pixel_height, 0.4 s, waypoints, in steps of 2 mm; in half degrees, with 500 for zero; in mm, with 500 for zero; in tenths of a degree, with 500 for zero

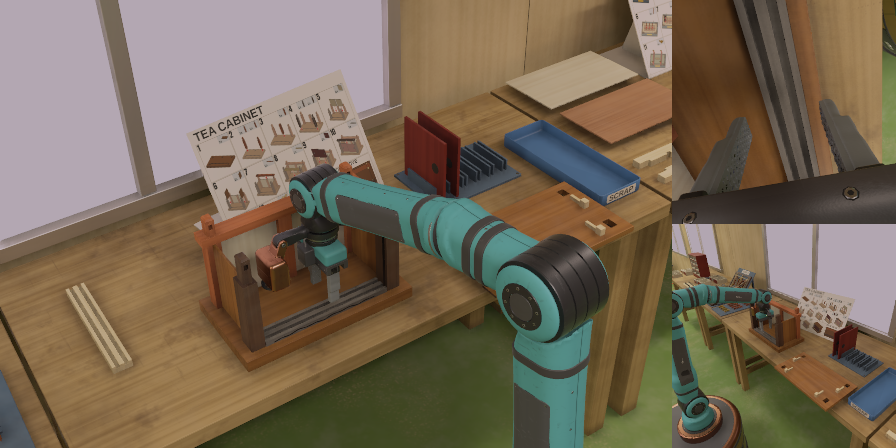R -81 1151 1354, 0 100 0, 53 0 -85, 56. Base. Camera 2042, -3 59 80, 100 5 0

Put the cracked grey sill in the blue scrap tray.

R325304421 B500500500
